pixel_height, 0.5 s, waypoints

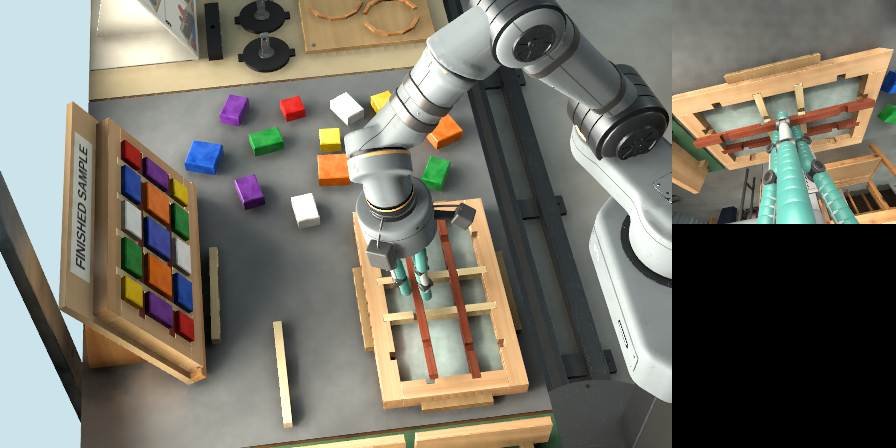R 87 1297 864, 20 98 0, -59 12 80, 20. Base. Camera 1351, -2 80 60, 100 2 0

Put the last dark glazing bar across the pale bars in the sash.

R416287045500500500489
